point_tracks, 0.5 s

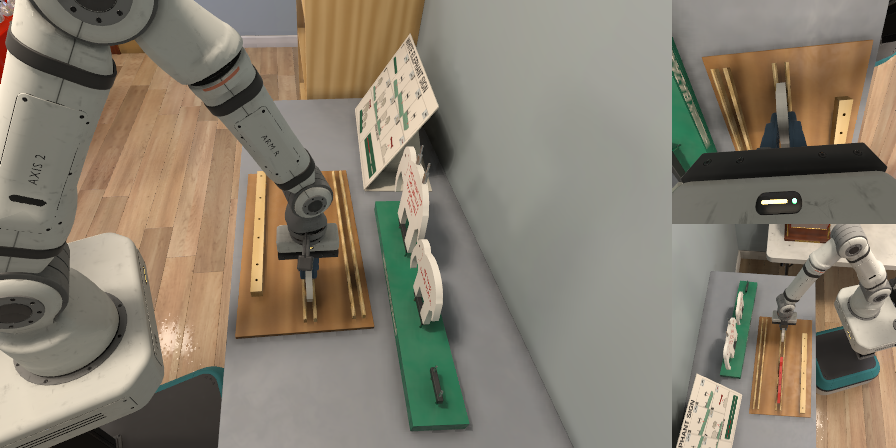R -56 97 791, -4 68 74, -99 5 -10, 11. Base. Camera 732, 3 -68 -73
0: (306.6, 231.8, 0.703)
1: (315.1, 270.4, 0.793)
2: (299.7, 271.3, 0.790)
base: (0.000, 0.000, 0.000)

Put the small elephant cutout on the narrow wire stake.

0: (346.1, 248.9, 0.636)
1: (348.3, 289.0, 0.725)
2: (337.6, 289.7, 0.724)
